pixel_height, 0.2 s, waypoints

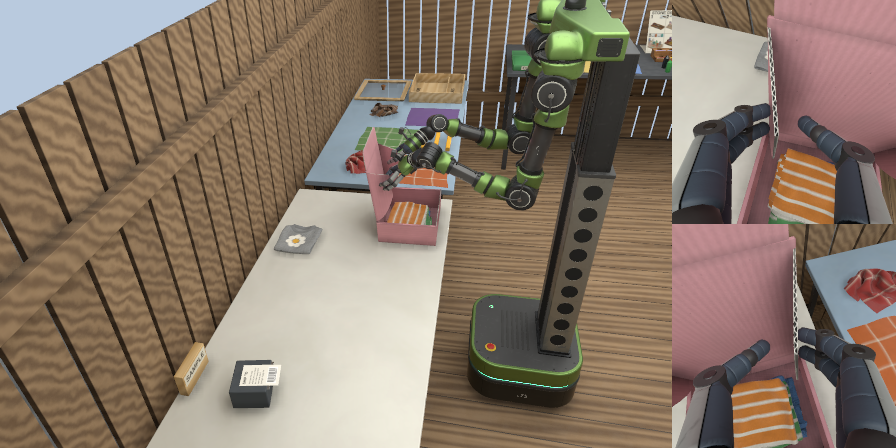R 168 1039 1984, -68 67 31, 41 0 91, 30, tips 0 -24 146, 12 22 146, -12 23 147. L 119 1038 1787, -74 67 6, 8 -1 100, 30, tips 0 24 146, 12 -22 146, -12 -23 146. Base. Camera 1299, -4 56 82, 100 7 0

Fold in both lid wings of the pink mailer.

R392157260500500500508t500495500i500506500m500505500 L383182260500500500509t500505500i500494500m500495500 B500500500
